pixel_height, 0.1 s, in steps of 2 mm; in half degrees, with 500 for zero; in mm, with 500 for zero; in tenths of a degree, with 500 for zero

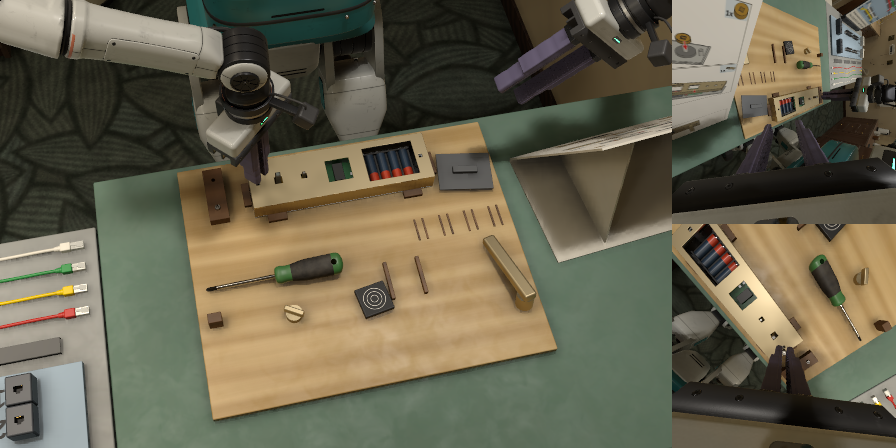R -91 1019 600, 0 100 0, -55 0 -84, 8. L 278 913 680, -69 71 -15, -69 -70 -15, 43. Base. Camera 1904, 2 89 45, 100 -3 0

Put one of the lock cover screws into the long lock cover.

R256172439500500500492 L514087496 B500500500
